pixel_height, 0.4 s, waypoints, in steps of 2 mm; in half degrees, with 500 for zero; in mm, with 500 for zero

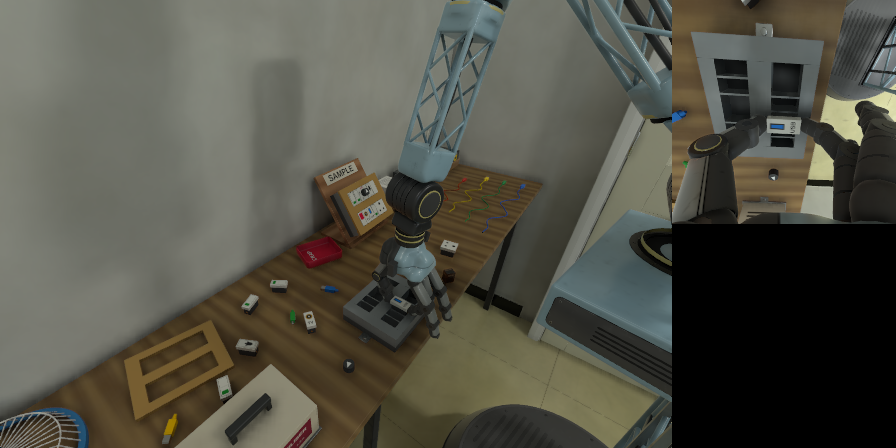R 145 559 552, 0 100 0, 76 0 -65, 41, tips 0 -34 176, 30 100 174, 0 31 178, -30 99 173. Camera 1431, -1 53 85, 100 2 0

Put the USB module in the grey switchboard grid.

R400300435500500500503t500499500i500500500m500501500r500500500
